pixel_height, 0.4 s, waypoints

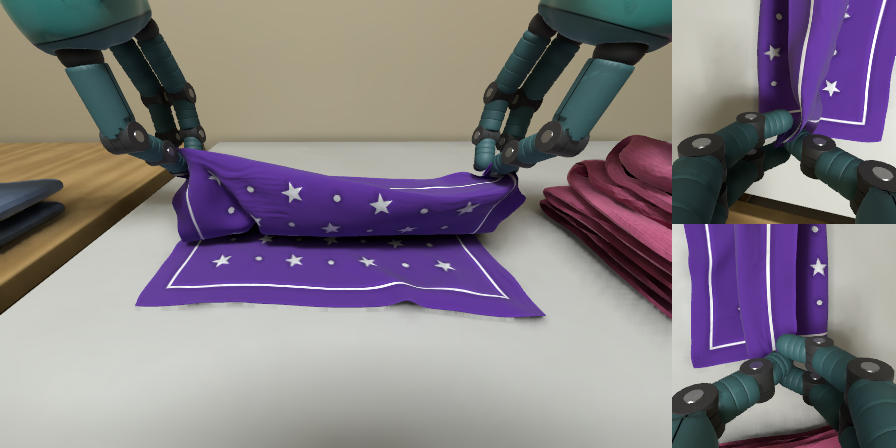R 140 76 230, -19 96 22, 2 -22 98, 0, tips 0 -3 143, 12 3 146, -12 2 147. L -141 78 246, 13 96 25, 2 25 -97, 0, tips 0 8 144, 12 -3 147, -12 -2 146. Base. Head 0 31. Camera 179, 0 52 85, 100 0 0

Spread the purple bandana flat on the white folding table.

R507195079504501498500t500525484i500478487m500477486 L174187078505499502500t500473483i500524486m500521487 B500500500
